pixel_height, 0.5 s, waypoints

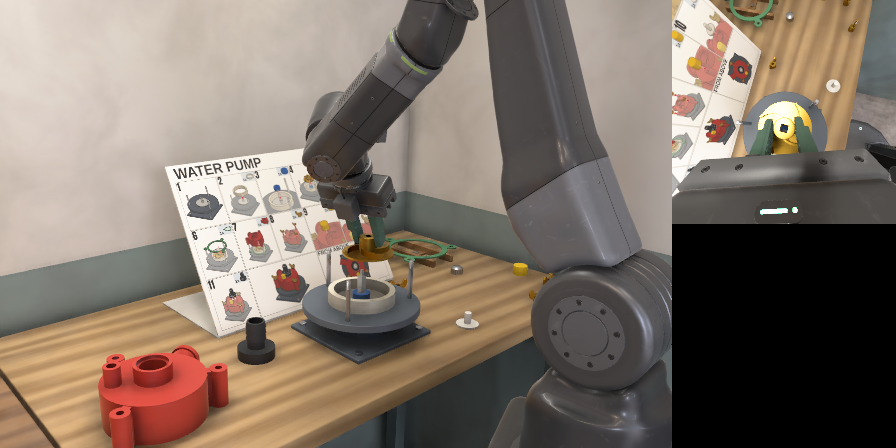R 58 316 1016, 25 87 43, 87 0 -50, 29. Base. Camera 484, 0 28 96, 100 -1 0

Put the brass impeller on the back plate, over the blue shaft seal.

R362245152500500500492
